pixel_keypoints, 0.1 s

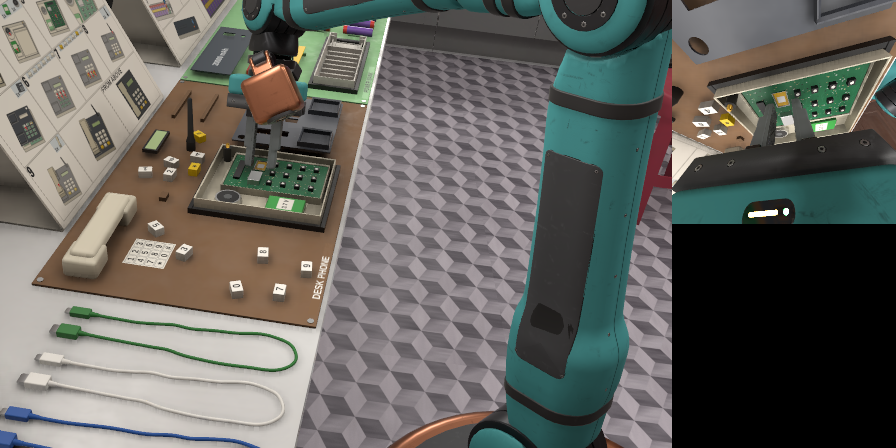R -114 -98 1192, -13 97 22, 99 15 -6, 23. Camera 635, 8 -82 -57

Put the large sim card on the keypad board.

R434280489414395500441401500
